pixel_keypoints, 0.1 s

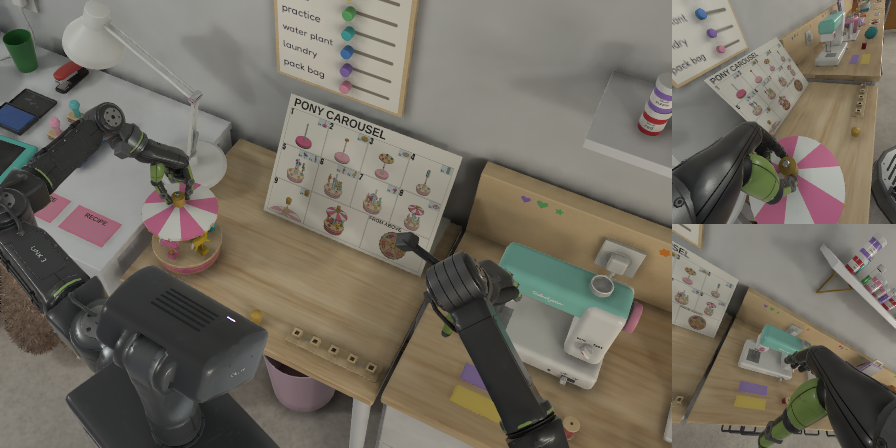R 215 133 1139, -3 62 78, 72 -53 45, 96, tips 15 -12 123, 21 106 124, 4 106 125, -13 107 122, -28 104 102. L -338 -60 1538, 10 85 52, -93 27 -25, 12, tips 16 -27 124, 15 -64 126, 7 -45 63, -10 -43 56, -22 -42 51. Base. Camera 1329, 3 -62 -78

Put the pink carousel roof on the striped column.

R648558500610655500656592500 L330382500338459501347455499t500499499i500501500m500500501r500500500l501501501 B500500500
